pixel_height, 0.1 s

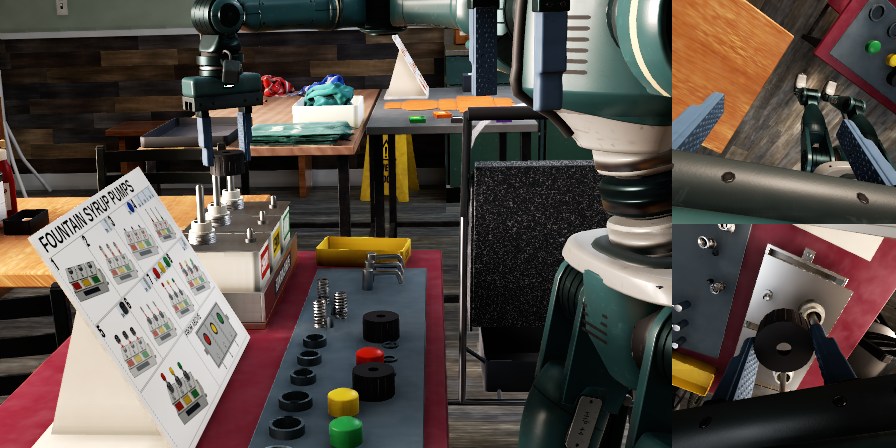R -173 252 1550, 1 100 0, -87 1 -49, 50. L 141 89 843, 0 100 0, -26 0 96, 110. Base. Camera 499, -1 23 97, 100 3 0

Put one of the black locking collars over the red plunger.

R202157244500488501490 L513087410500500500500 B500500500
